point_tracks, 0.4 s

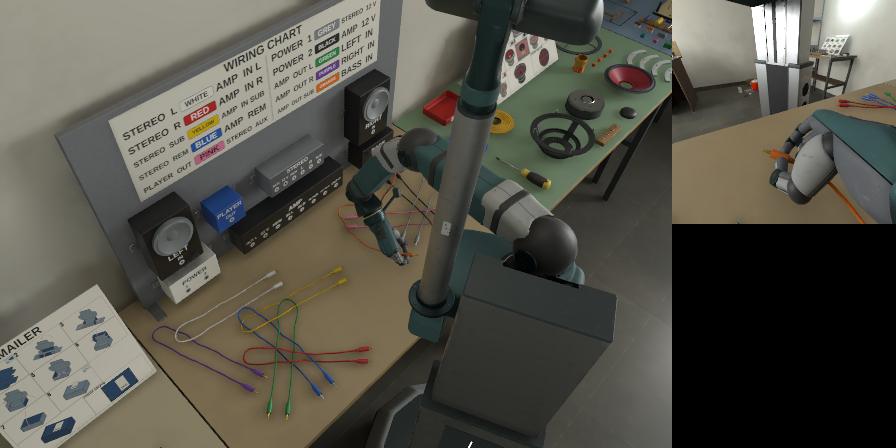R 205 94 1595, 65 51 56, -6 77 -64, 0, tips 18 35 106, 18 56 108, 6 44 63. Base. Camera 1326, 0 -64 -77
0: (381.3, 234.9, 1.528)
1: (406.9, 253.1, 1.601)
2: (407.1, 258.8, 1.588)
3: (0.018, 0.035, 0.106)
4: (0.018, 0.056, 0.108)
5: (0.006, 0.044, 0.063)
base: (0.000, 0.000, 0.000)

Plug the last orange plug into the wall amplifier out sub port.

0: (381.2, 233.5, 1.524)
1: (407.0, 251.7, 1.597)
2: (407.2, 257.5, 1.583)
3: (0.018, 0.039, 0.104)
4: (0.019, 0.051, 0.105)
5: (0.006, 0.045, 0.063)
